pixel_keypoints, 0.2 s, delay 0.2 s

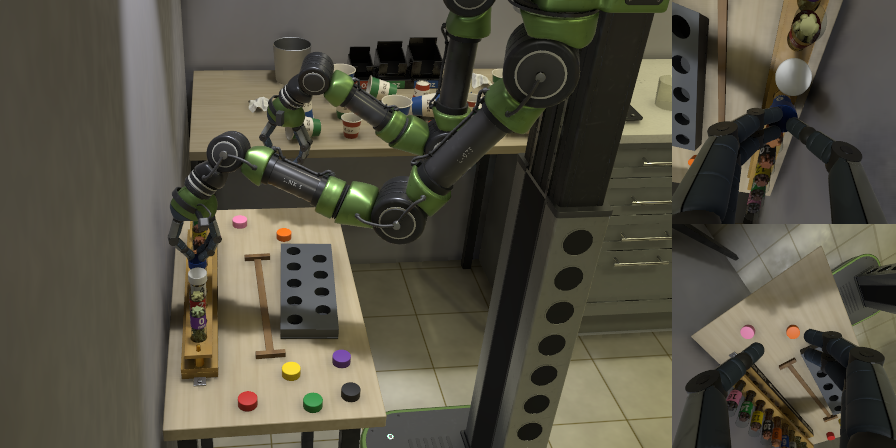R -121 -161 1909, -4 84 55, 95 21 -25, 43, tips 0 -31 146, 12 30 146, -12 30 146. L -284 58 1619, -6 84 54, -95 11 -28, 4, tips 0 11 144, 12 -10 145, -12 -10 145. Base. Camera 1984, 4 -84 -54

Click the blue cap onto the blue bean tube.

R448330500435395501462403500t500500500i500500500m500500500 L359486510358560511367559509t500483492i500512494m500512494 B500500500
